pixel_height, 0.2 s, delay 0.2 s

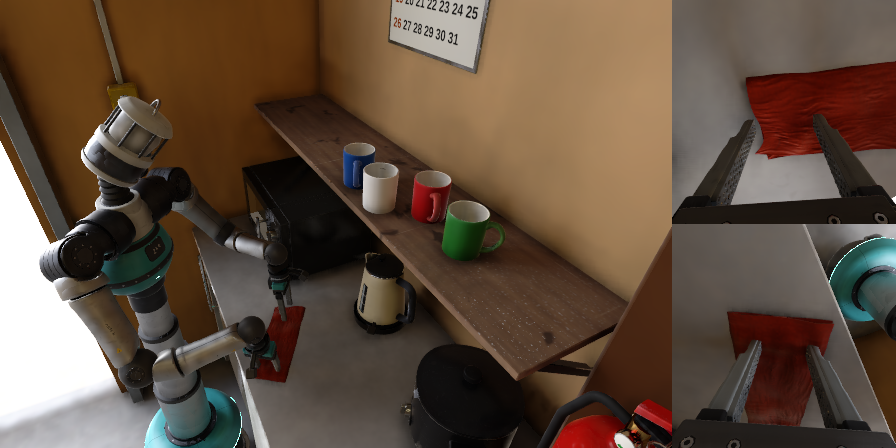R -196 1039 773, 6 97 25, -98 1 17, 50. L -160 1032 992, 9 99 -5, -14 -4 -99, 64. Camera 1055, 0 57 82, 100 0 0

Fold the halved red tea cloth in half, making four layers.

R267366015500500500500 L286311011500500501500
